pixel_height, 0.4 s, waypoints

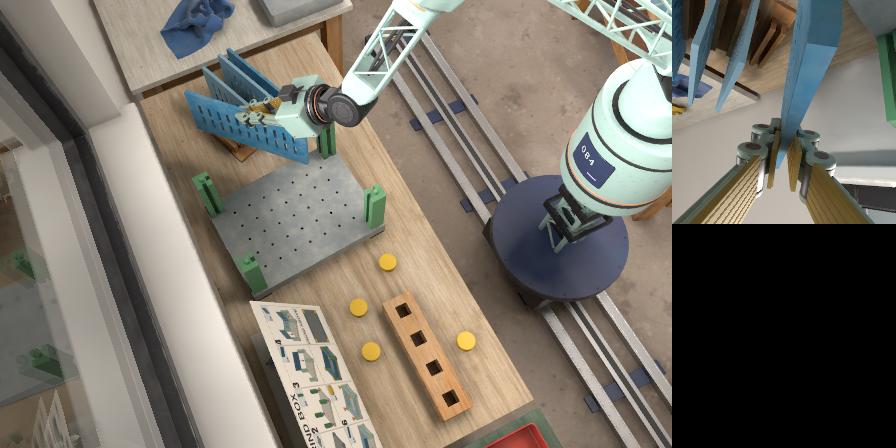R -255 1266 855, -78 56 29, -35 -1 -94, 8. Camera 1545, -2 92 40, 100 3 0

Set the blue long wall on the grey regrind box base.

R280140330500447498492
